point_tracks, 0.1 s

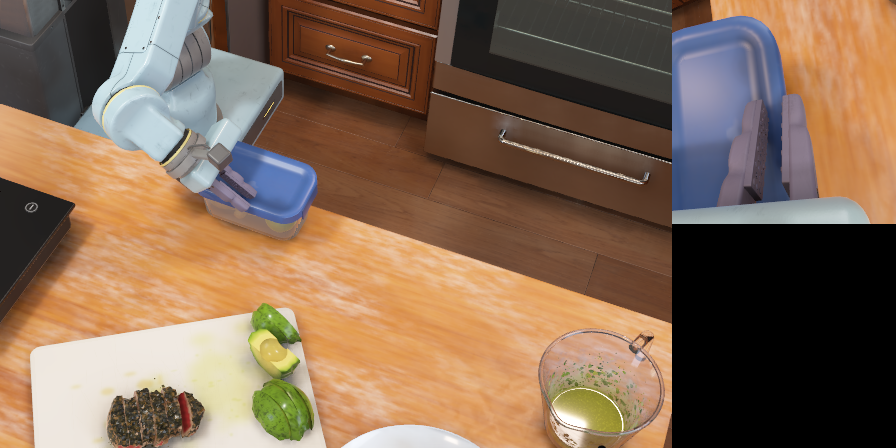R -129 -33 1536, 72 59 36, -40 78 -49, 11. Camera 1244, 3 -64 -77
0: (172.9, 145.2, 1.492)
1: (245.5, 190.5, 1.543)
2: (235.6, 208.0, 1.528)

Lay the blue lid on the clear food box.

0: (175.3, 144.4, 1.498)
1: (247.2, 190.3, 1.548)
2: (238.1, 206.3, 1.534)
